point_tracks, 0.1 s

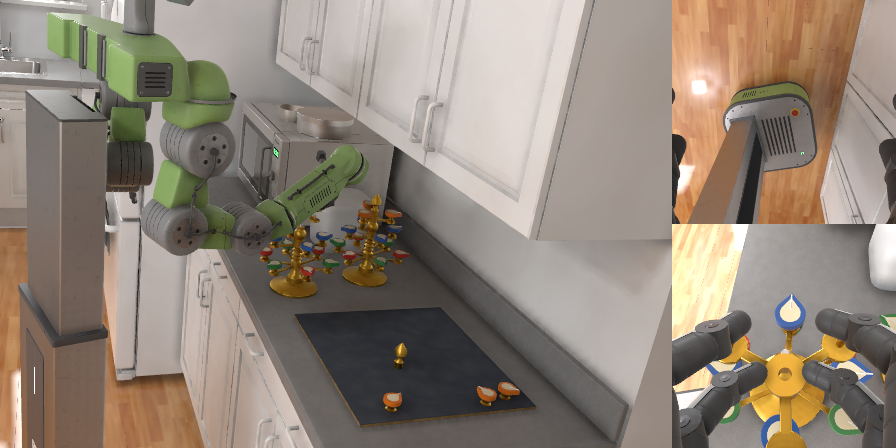R -75 -57 1966, -42 32 85, 89 -5 46, 38, tips 18 -27 147, 18 27 147, -18 19 145, -18 -19 145. L -662 -77 2177, -13 93 34, 91 -2 41, 126, tips 18 74 147, 18 -74 147, -18 -74 147, -18 74 147. Base. Camera 893, 13 -93 -35
0: (325.2, 184.5, 1.864)
1: (296.2, 201.4, 1.953)
2: (316.2, 200.7, 1.979)
3: (0.018, -0.027, 0.147)
4: (0.018, 0.027, 0.147)
5: (-0.018, 0.019, 0.145)
6: (-0.018, -0.019, 0.145)
10: (107.3, 156.7, 2.136)
11: (132.1, 196.3, 2.207)
12: (79.7, 196.8, 2.147)
13: (0.018, 0.074, 0.147)
14: (0.018, -0.074, 0.147)
15: (-0.018, -0.074, 0.147)
16: (-0.018, 0.074, 0.147)
base: (0.000, 0.000, 0.000)

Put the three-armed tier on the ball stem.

0: (324.2, 184.3, 1.867)
1: (295.2, 201.4, 1.956)
2: (315.4, 200.5, 1.983)
5: (-0.018, 0.003, 0.139)
6: (-0.018, -0.002, 0.139)
10: (107.2, 156.7, 2.135)
11: (132.0, 196.3, 2.206)
12: (79.6, 196.8, 2.147)
